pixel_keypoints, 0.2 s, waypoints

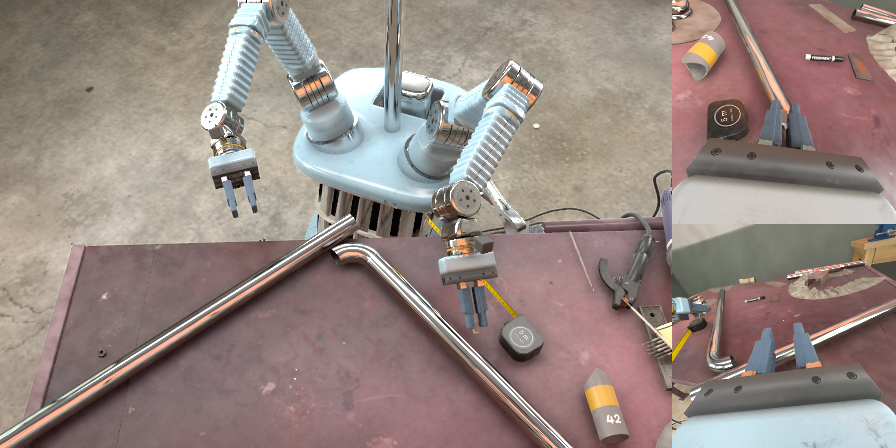R -184 -34 1355, 27 83 -48, -96 24 -12, 28. L 256 177 1236, 14 98 -12, -99 14 -5, 13. Camera 1202, -5 -60 -80

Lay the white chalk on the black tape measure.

R396403500419469500396478500 L659545502662644502676641502
